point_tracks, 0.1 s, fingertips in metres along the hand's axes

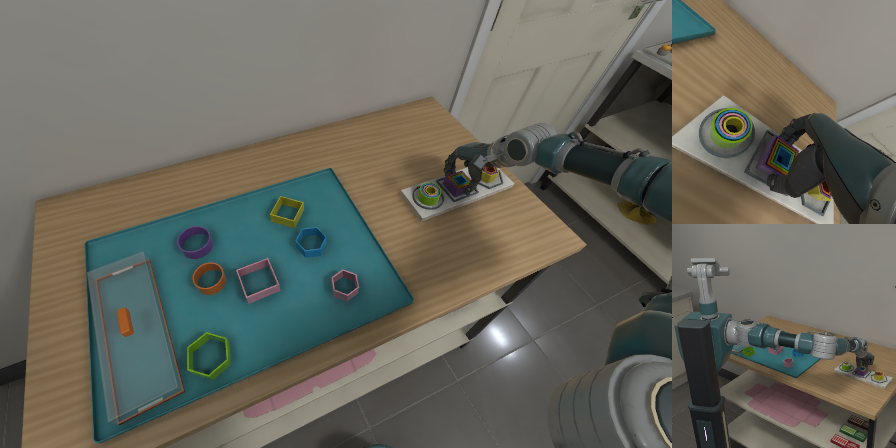R 312 -110 882, -3 60 80, -43 -73 53, 51, tips 15 12 124, 24 78 125, 7 78 126, -10 43 56, -22 41 51. Base. Camera 1493, 3 -60 -80
0: (474.9, 142.7, 0.786)
1: (467.0, 189.3, 0.864)
2: (449.7, 170.5, 0.901)
3 thumb: (0.015, 0.012, 0.124)
4 index: (0.024, 0.078, 0.125)
5 middle: (0.007, 0.078, 0.126)
6 ring: (-0.010, 0.043, 0.056)
7 little: (-0.022, 0.041, 0.051)
base: (0.000, 0.000, 0.000)

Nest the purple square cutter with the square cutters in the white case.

0: (475.5, 142.1, 0.784)
1: (467.9, 189.5, 0.861)
2: (449.5, 169.5, 0.900)
3 thumb: (0.015, 0.010, 0.124)
4 index: (0.024, 0.080, 0.125)
5 middle: (0.007, 0.080, 0.126)
6 ring: (-0.011, 0.042, 0.056)
7 little: (-0.021, 0.041, 0.052)
